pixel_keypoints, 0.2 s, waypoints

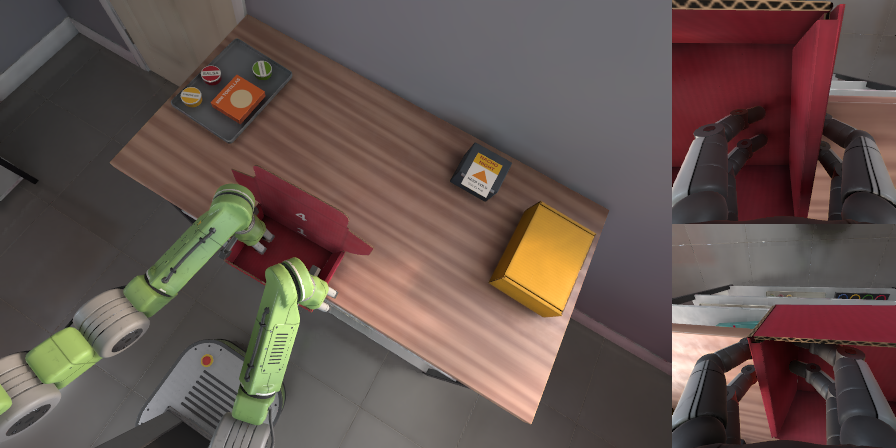R -51 170 900, 14 25 96, -87 -44 24, 20, tips 19 -21 144, 18 15 143, -18 13 143, -18 -21 144. L -222 35 950, -8 26 96, -86 -51 7, 40, tips 18 27 146, 18 -29 147, -18 -28 147, -18 28 147. Base. Camera 947, 7 -31 -95

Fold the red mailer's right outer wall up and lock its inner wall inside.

R473599508484604512477599505t500514495i500480491m500482492r500527490 L409503508404509508427531507t500500500i500487503m500499500r500500500 B500500500
